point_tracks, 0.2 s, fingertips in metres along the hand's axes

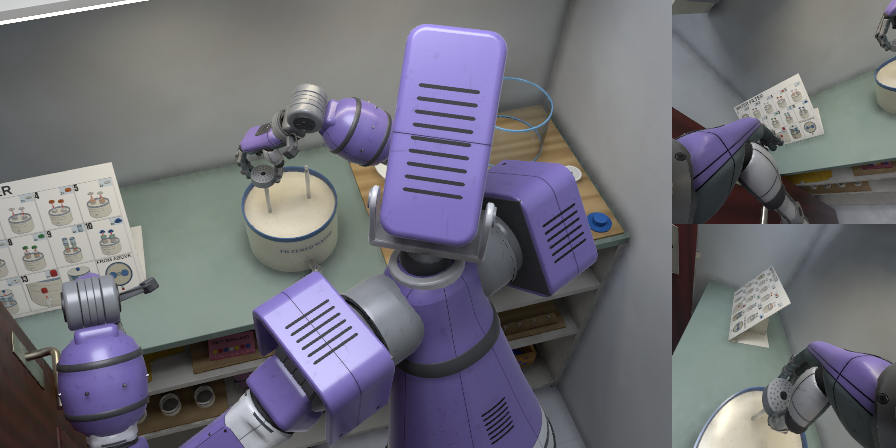R -150 -103 1442, 3 63 78, -94 -25 23, 43, tips 15 18 124, 23 76 125, 6 76 125, -10 42 56. L -380 158 1164, 3 63 78, 61 61 -51, 96, tips 15 12 123, 21 -106 124, 4 -106 125, -13 -107 122. Base. Camera 1307, -3 -63 -78
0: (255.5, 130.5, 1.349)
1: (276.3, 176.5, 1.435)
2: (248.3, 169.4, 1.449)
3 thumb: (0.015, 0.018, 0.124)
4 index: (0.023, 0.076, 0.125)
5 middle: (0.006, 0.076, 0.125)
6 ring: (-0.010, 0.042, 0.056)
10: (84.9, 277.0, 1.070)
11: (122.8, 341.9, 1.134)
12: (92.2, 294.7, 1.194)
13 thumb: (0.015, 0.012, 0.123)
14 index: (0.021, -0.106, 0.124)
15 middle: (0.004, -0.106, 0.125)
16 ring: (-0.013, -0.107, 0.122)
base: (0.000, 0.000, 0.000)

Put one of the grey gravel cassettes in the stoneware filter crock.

0: (256.1, 130.5, 1.351)
1: (273.5, 175.6, 1.438)
2: (252.2, 170.2, 1.450)
3 thumb: (0.016, 0.035, 0.121)
4 index: (0.023, 0.068, 0.124)
5 middle: (0.006, 0.067, 0.123)
6 ring: (-0.010, 0.042, 0.057)
10: (84.9, 277.1, 1.071)
11: (122.8, 342.1, 1.134)
12: (92.2, 294.8, 1.194)
